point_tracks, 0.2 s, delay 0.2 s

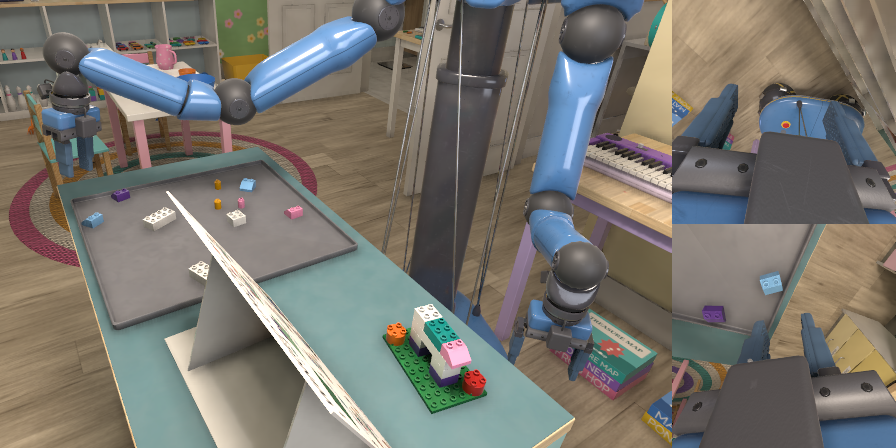R -530 -117 995, -17 86 48, -40 38 -83, 36. L 375 254 886, -4 85 53, -96 -19 23, 94. Base. Camera 1394, 4 -85 -53
0: (70.4, 108.6, 0.938)
1: (86.7, 162.0, 1.019)
2: (63.3, 169.8, 0.972)
10: (560.1, 313.0, 0.822)
11: (508.7, 354.6, 0.899)
12: (574.6, 370.5, 0.873)
base: (0.000, 0.000, 0.000)

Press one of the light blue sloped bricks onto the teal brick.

0: (71.5, 141.1, 0.970)
1: (95.0, 188.5, 1.056)
2: (74.1, 199.9, 1.011)
10: (560.0, 312.9, 0.822)
11: (508.6, 354.6, 0.899)
12: (574.6, 370.4, 0.873)
